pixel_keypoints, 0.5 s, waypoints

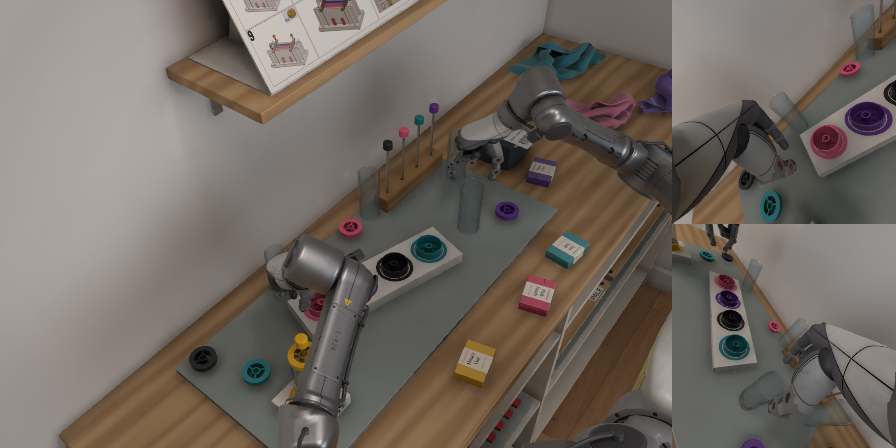R 294 -106 1401, 6 72 69, -98 -8 16, 41, tips 12 11 134, 16 90 136, 7 47 80, -11 44 71. L -72 141 1229, 6 72 69, 56 55 -62, 9, tips 16 -33 134, 17 -68 136, 7 -47 81, -11 -44 71. Base. Camera 1084, -6 -72 -69

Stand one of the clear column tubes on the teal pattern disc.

R640363506647432506621429506t500501500i500499500m500500499r500500500 L454545500464616502458604499t500500500i500501500m500501500r500500500 B500500500
